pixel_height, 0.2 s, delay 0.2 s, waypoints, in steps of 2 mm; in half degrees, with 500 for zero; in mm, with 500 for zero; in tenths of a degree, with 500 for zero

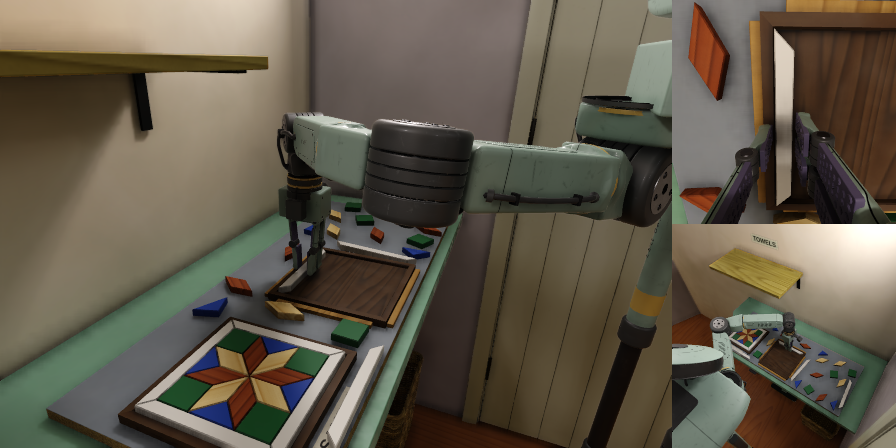R -53 365 729, 0 100 0, 93 0 -38, 23. Base. Camera 1164, 1 37 93, 100 -2 0

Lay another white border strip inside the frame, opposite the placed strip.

R304250415500501500497 B500500500
